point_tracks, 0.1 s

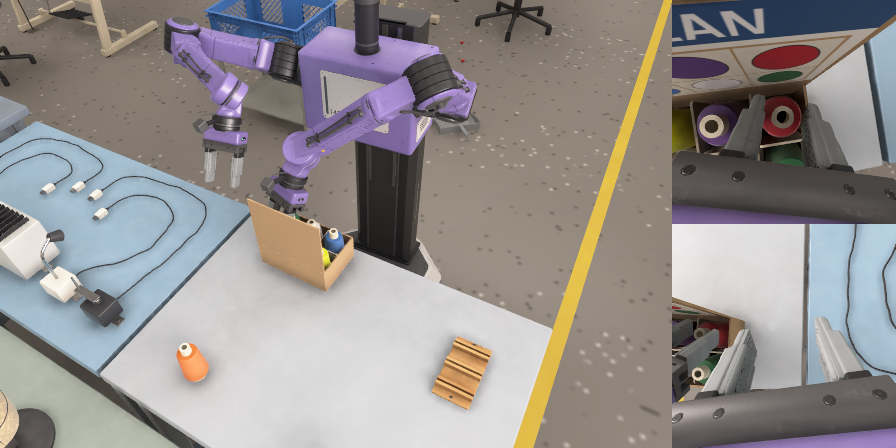R -279 -110 1236, -14 95 27, -94 -21 27, 60. L -151 10 1245, -34 85 40, -65 -52 55, 38. Base. Camera 1007, -5 -69 -72
0: (225.2, 129.3, 1.203)
1: (235.7, 181.4, 1.225)
2: (207.3, 175.2, 1.247)
10: (289.1, 184.2, 1.197)
11: (267.3, 220.7, 1.261)
12: (281.2, 233.2, 1.229)
base: (0.000, 0.000, 0.000)

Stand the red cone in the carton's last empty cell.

0: (225.3, 129.3, 1.203)
1: (235.8, 181.4, 1.225)
2: (207.3, 175.2, 1.247)
10: (288.2, 177.4, 1.182)
11: (266.3, 214.9, 1.246)
12: (280.4, 227.2, 1.214)
